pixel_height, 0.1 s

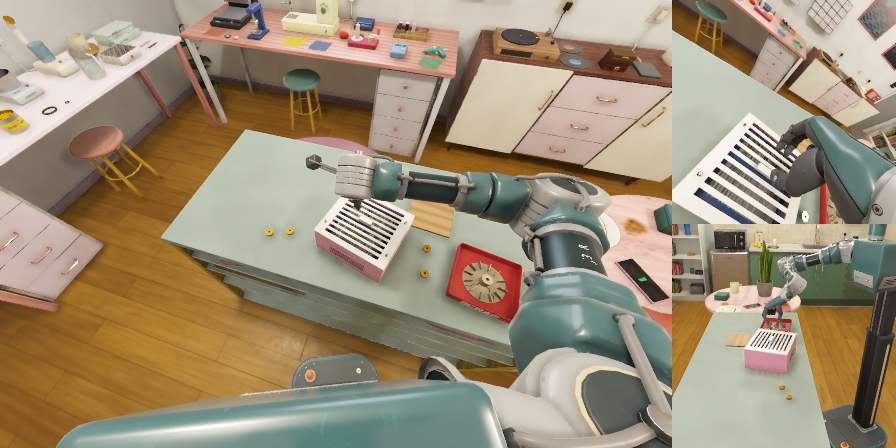R 69 513 396, -1 100 1, 48 -1 88, 29, tips 15 25 124, 24 68 125, 6 68 125, -10 40 66, -21 40 59. Base. Head -5 58. Camera 738, 0 85 53, 100 0 0

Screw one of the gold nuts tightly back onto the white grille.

R345199214500478500502t500498500i500502500m500502500r500500500l499500499 B500500500 E501499
